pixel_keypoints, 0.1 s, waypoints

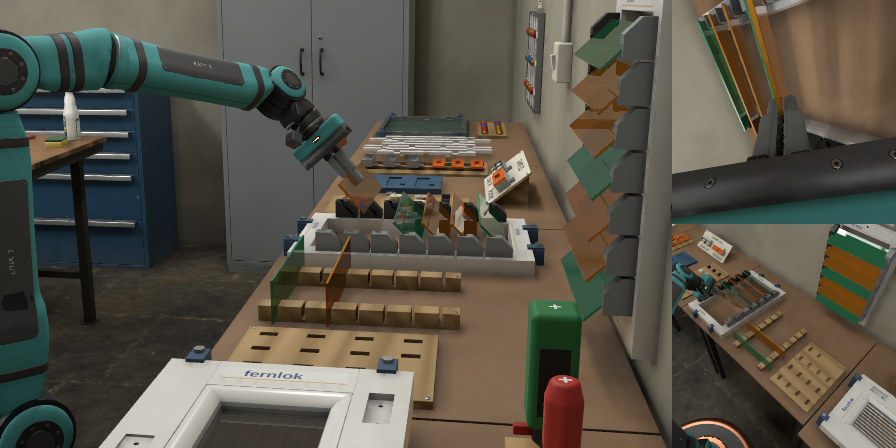R 38 -88 1643, 67 74 5, -72 63 28, 4. Base. Camera 483, -1 -97 -26

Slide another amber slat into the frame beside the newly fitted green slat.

R478383514524442514518452513 B501500500
